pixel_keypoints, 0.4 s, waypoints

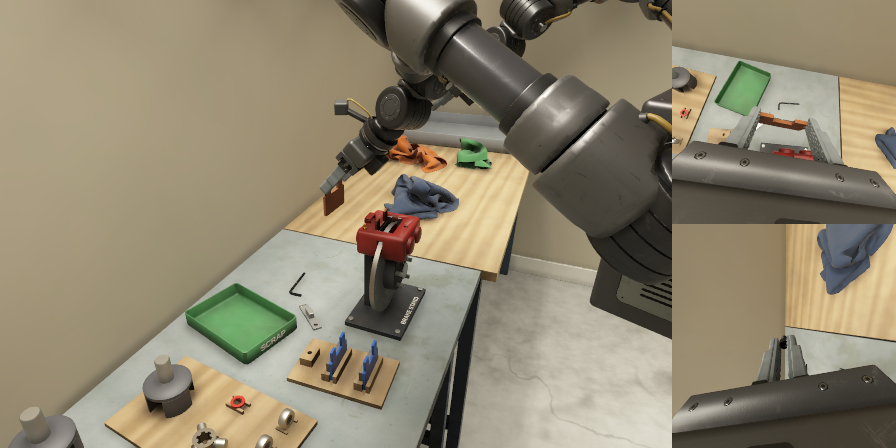R 235 -294 1148, -53 36 77, 75 63 22, 11. L 1 -87 946, -55 53 64, 50 -41 77, 63. Base. Camera 687, -3 -89 -46

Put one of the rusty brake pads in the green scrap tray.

R632273499592313501598322499 L513382501489430498470449507 B500500500
